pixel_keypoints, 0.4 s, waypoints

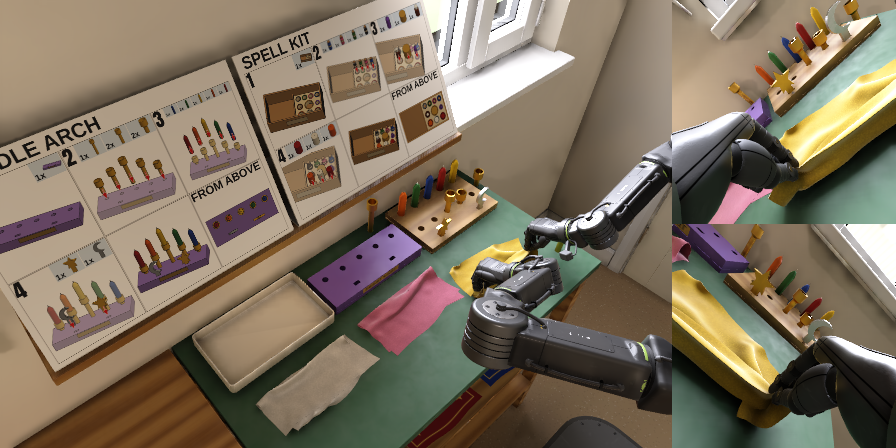R 494 59 1409, -11 59 80, -64 -66 39, 0, tips 11 37 104, 19 41 105, 2 42 106, -10 39 102, -24 39 92. L 357 143 1327, -12 59 80, 64 66 -39, 0, tips 13 -35 105, 19 -43 106, 3 -39 106, -11 -38 102, -23 -40 92. Base. Camera 1091, 0 -70 -72

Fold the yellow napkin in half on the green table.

R715503502t508539472i495476485m503485491r500501500l500500500 L668560502653603502647595502t507459470i496527485m502513491r500500500l500500500 B500500500
